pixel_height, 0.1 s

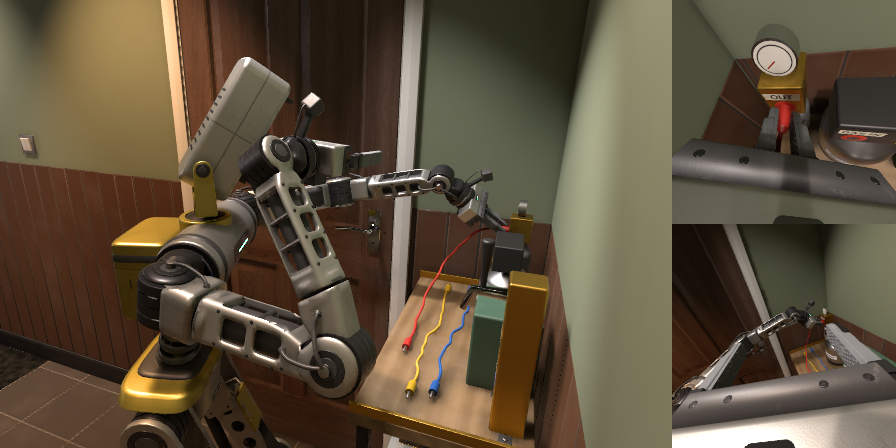R 19 134 793, 56 7 82, 82 4 -57, 110. L 441 387 1123, 79 61 -6, -36 38 -86, 16. Base. Camera 621, 0 32 95, 100 0 0

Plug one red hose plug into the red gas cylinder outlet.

R345151488 L498226234500500499484 B500500500
